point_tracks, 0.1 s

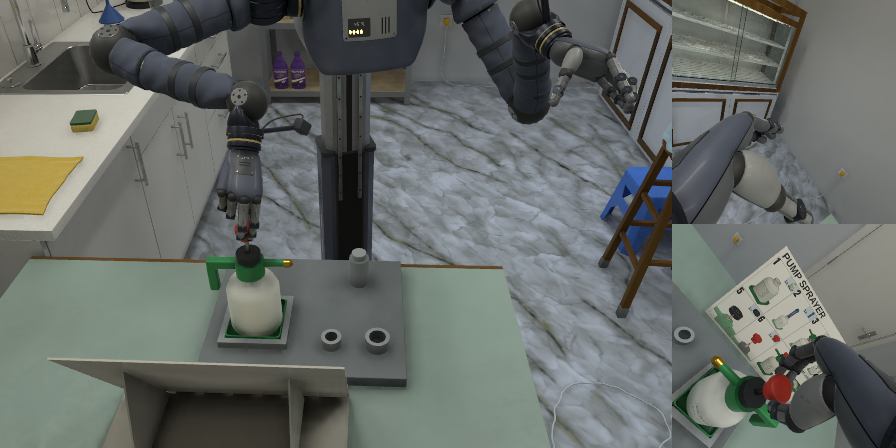R -164 5 1057, -19 81 55, 14 58 -81, 29, tips 15 25 124, 24 70 125, 6 69 125, -11 43 55, -22 42 50. L 427 -208 977, -16 92 -37, -95 -5 30, 96, tips 15 12 123, 21 -106 124, 4 -106 125, -13 -107 122, -28 -104 102. Base. Camera 899, -2 -81 -59
0: (251.7, 168.1, 0.991)
1: (244.2, 217.8, 1.077)
2: (244.5, 233.6, 1.037)
3: (0.015, 0.025, 0.124)
4: (0.024, 0.070, 0.125)
5: (0.006, 0.069, 0.125)
6: (-0.011, 0.043, 0.055)
7: (-0.022, 0.042, 0.050)
10: (590.4, 41.1, 1.020)
11: (553.6, 99.3, 0.994)
12: (628.8, 98.2, 0.959)
13: (0.015, 0.012, 0.123)
14: (0.021, -0.106, 0.124)
15: (0.004, -0.106, 0.125)
16: (-0.013, -0.107, 0.122)
17: (-0.028, -0.104, 0.102)
base: (0.000, 0.000, 0.000)

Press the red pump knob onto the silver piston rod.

0: (252.0, 170.0, 0.994)
1: (244.5, 221.6, 1.074)
2: (244.8, 232.7, 1.046)
3: (0.016, 0.047, 0.118)
4: (0.023, 0.059, 0.123)
5: (0.006, 0.058, 0.121)
6: (-0.010, 0.043, 0.055)
7: (-0.022, 0.041, 0.051)
10: (590.4, 41.0, 1.021)
11: (553.5, 99.2, 0.994)
12: (628.7, 98.1, 0.960)
